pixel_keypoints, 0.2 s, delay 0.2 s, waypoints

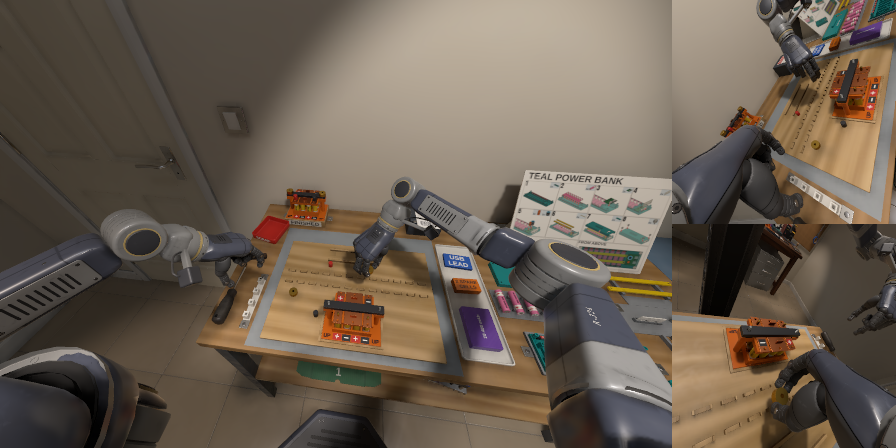R 96 127 638, 0 72 70, -81 41 -43, 18, tips 15 29 125, 24 62 125, 6 63 126, -10 42 58, -22 41 52. L -217 117 538, 0 72 69, -71 49 -51, 40, tips 15 -9 124, 15 -85 125, 6 -44 74, -10 -40 66, -21 -39 59. Base. Camera 1462, 0 -72 -69

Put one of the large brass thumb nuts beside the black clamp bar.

R543535416537574427536584426t499503499i500499500m500497499r500499503l501499503 L393521498399580502418561495t500500500i500500500m500500500r500500500l500500499 B500500500
